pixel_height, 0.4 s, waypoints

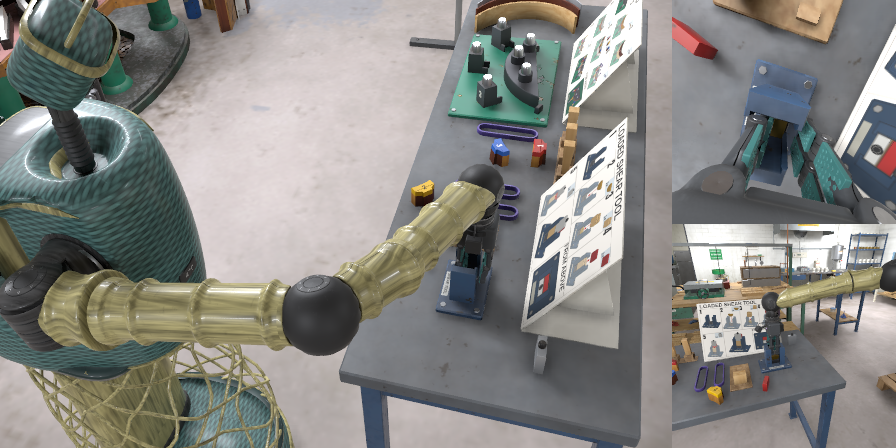R 198 1148 1006, 0 100 0, 96 0 -30, 31. Camera 1230, -6 70 71, 100 8 0

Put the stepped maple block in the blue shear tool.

R475246145
